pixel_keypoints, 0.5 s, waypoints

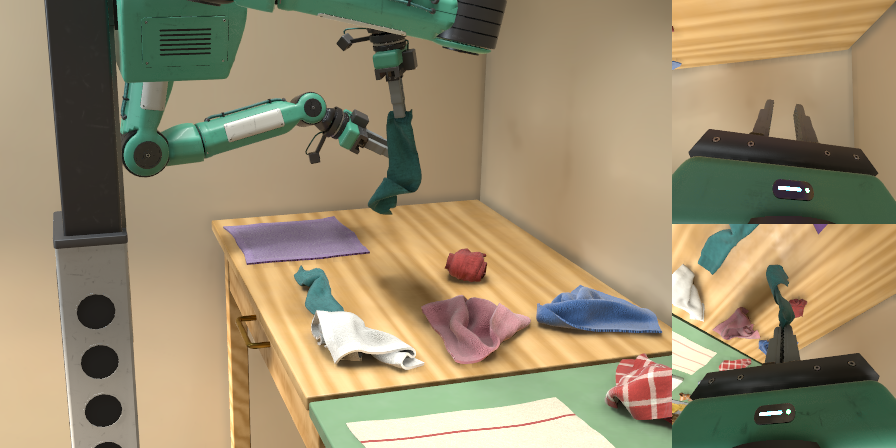R 123 -218 1896, 17 94 29, 25 -32 91, 3. L 117 -168 2209, 87 39 32, -9 -51 86, 30. Base. Camera 846, 0 -95 -30

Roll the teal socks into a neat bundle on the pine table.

R553239500561333499563328502 L505354500 B500500500
